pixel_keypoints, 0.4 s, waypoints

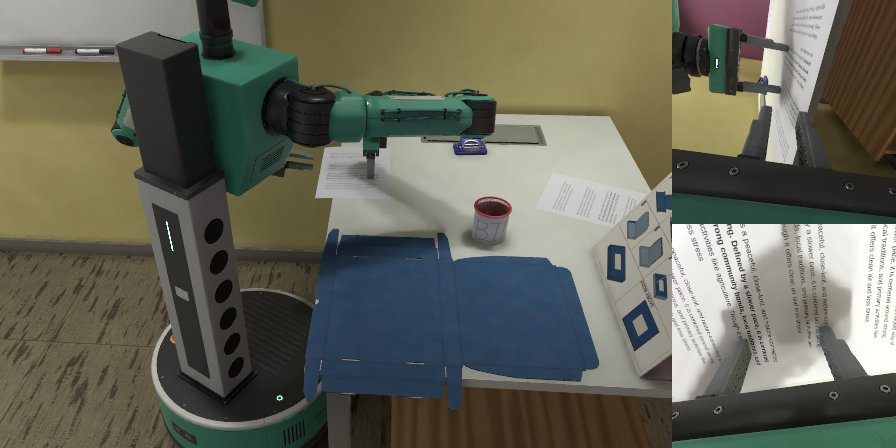R 106 -169 1951, 2 80 59, 7 -59 80, 70. L -79 -189 1959, 99 14 1, -13 80 59, 25. Base. Camera 1030, -2 -81 -59

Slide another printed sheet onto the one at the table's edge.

R535364500533427503534406499 L434407504472430508475402500 B500500500
